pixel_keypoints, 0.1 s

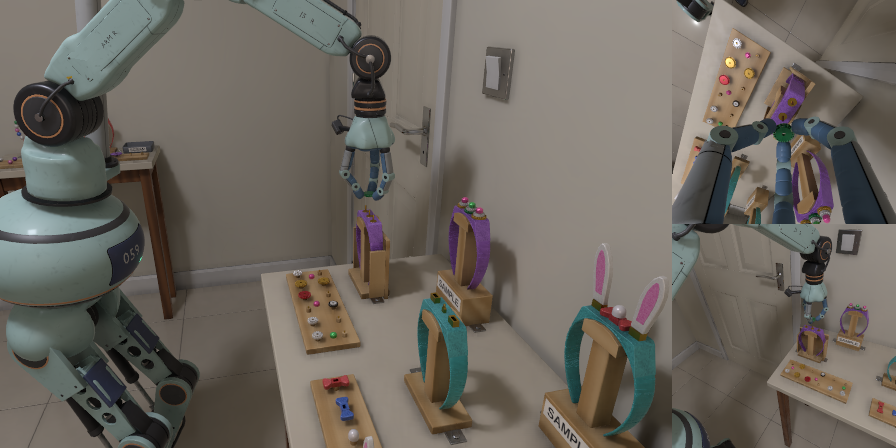R 66 -65 972, 2 92 39, 97 -11 20, 22, tips 0 -19 146, 16 9 146, -16 9 147. Base. Camera 526, -1 -92 -39

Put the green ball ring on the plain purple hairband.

R533362501525452502538450499t500505498i493496497m507497497
